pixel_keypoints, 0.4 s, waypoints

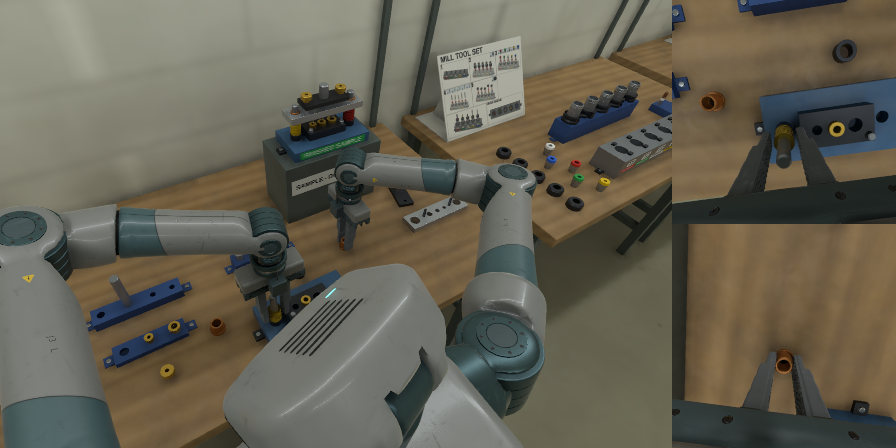R 25 47 1119, -4 69 72, 52 63 -57, 24. L -136 193 899, -5 69 72, 85 -35 39, 37. Base. Camera 862, 5 -69 -72

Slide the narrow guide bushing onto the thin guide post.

R511478500506520494510528506 L435576492450616493426633493 B500500500
